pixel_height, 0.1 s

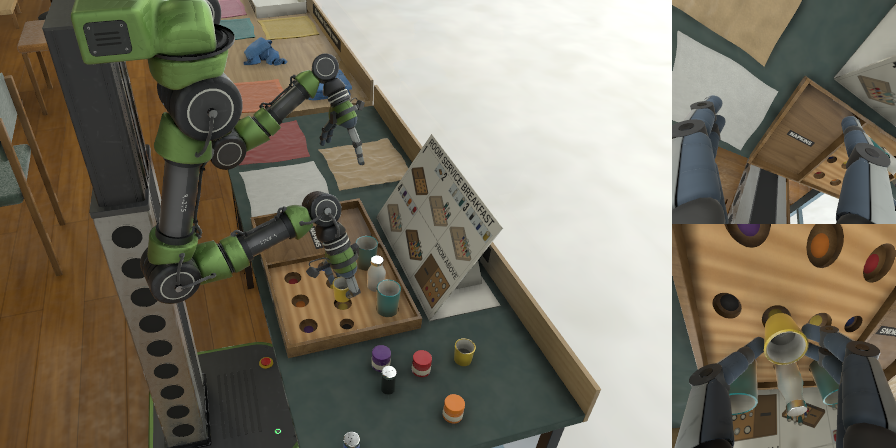R 9 1049 1051, 3 97 23, -56 -17 81, 38, tips 0 -28 145, 12 27 147, -12 27 146. L 13 942 1492, 0 100 0, 68 0 -73, 126, tips 0 75 145, 12 -74 147, -12 -74 147. Base. Camera 1135, 0 63 77, 100 1 0

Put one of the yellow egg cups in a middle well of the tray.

R341286081500500500485t500508497i500493498m500493498 L342149192500500500500 B500500500
